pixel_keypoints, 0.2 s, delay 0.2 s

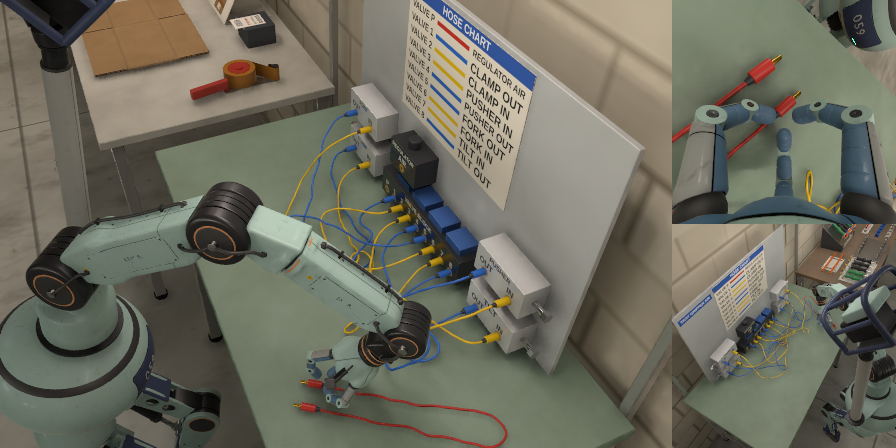R -25 301 1241, -57 49 65, -21 -86 46, 22, tips 0 -19 132, 16 9 132, -17 10 132. Base. Camera 1105, 0 -72 -70

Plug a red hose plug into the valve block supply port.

R522701502488752500483716503t500501501i500500500m500500500 B500500500
